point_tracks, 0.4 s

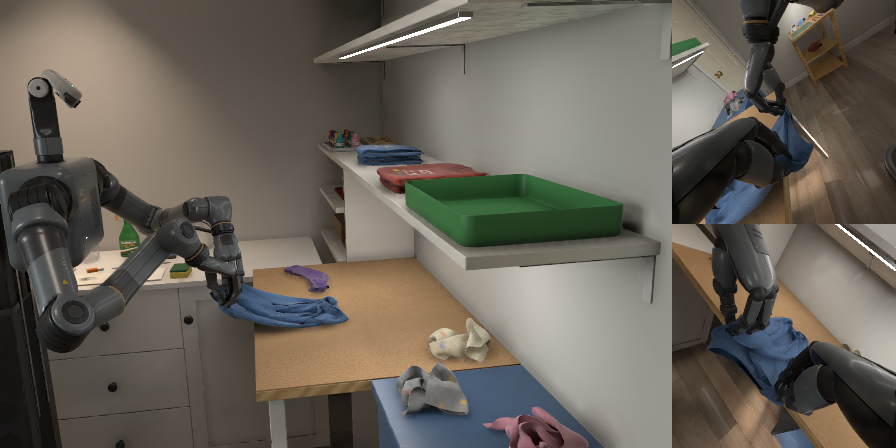R -292 199 1589, 3 97 22, 89 -13 44, 0, tips 16 46 122, 24 57 124, 6 58 125, -13 51 121. L -310 165 1731, 4 97 22, -41 -19 89, 1, tips 16 -51 121, 25 -66 125, 6 -70 123, -14 -64 121. Base. Camera 1463, -4 -97 -22
0: (218.8, 255.1, 1.563)
1: (218.5, 300.4, 1.585)
2: (226.0, 299.0, 1.594)
3: (0.016, 0.046, 0.122)
4: (0.024, 0.057, 0.124)
5: (0.006, 0.058, 0.125)
6: (-0.013, 0.051, 0.121)
10: (221.8, 240.5, 1.704)
11: (224.2, 280.6, 1.740)
12: (226.1, 282.7, 1.721)
13: (0.016, -0.051, 0.121)
14: (0.025, -0.066, 0.125)
15: (0.006, -0.070, 0.123)
16: (-0.014, -0.064, 0.121)
base: (0.000, 0.000, 0.000)

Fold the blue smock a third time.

0: (218.6, 255.0, 1.562)
1: (218.3, 300.3, 1.585)
2: (225.8, 298.9, 1.594)
3: (0.021, 0.073, 0.108)
4: (0.023, 0.040, 0.117)
5: (0.006, 0.046, 0.120)
10: (221.6, 240.4, 1.704)
11: (224.1, 280.6, 1.739)
12: (225.9, 282.6, 1.722)
13: (0.021, -0.074, 0.109)
14: (0.023, -0.047, 0.119)
15: (0.006, -0.065, 0.122)
16: (-0.014, -0.063, 0.121)
base: (-0.021, 0.000, 0.000)
